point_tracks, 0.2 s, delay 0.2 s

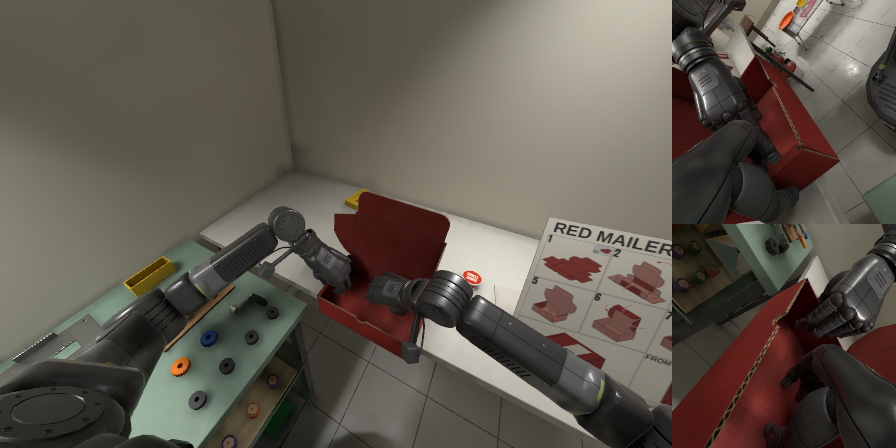R 120 201 619, 19 51 84, -86 -33 39, 28, tips 15 16 124, 15 76 126, 6 43 74, -10 40 66, -22 39 59. L -3 165 643, 11 62 78, -85 -34 39, 5, tips 14 -31 124, 17 -51 122, 6 -50 67, -10 -44 56, -22 -42 51. Base. Head 22 38. Camera 1391, -2 -77 -64
0: (382.5, 290.9, 0.518)
1: (393.4, 309.5, 0.609)
2: (374.9, 300.5, 0.628)
3: (0.015, 0.016, 0.124)
4: (0.015, 0.076, 0.126)
5: (0.006, 0.043, 0.074)
6: (-0.010, 0.040, 0.066)
7: (-0.022, 0.039, 0.059)
10: (327.3, 264.9, 0.550)
11: (329.6, 285.7, 0.648)
12: (337.9, 290.0, 0.638)
13: (0.014, -0.031, 0.124)
14: (0.017, -0.051, 0.122)
15: (0.006, -0.050, 0.067)
16: (-0.010, -0.044, 0.056)
17: (-0.022, -0.042, 0.051)
base: (0.000, 0.000, 0.000)
head: (0.386, 0.661)

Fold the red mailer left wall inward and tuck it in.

0: (383.0, 293.8, 0.526)
1: (394.3, 312.8, 0.616)
2: (375.1, 303.3, 0.636)
3: (0.023, 0.014, 0.124)
4: (0.014, 0.078, 0.126)
5: (0.006, 0.044, 0.074)
6: (-0.010, 0.041, 0.065)
7: (-0.021, 0.039, 0.058)
10: (325.0, 256.7, 0.541)
11: (328.2, 279.8, 0.638)
12: (337.0, 284.1, 0.628)
13: (0.014, -0.030, 0.124)
14: (0.017, -0.052, 0.121)
16: (-0.010, -0.043, 0.056)
17: (-0.021, -0.042, 0.051)
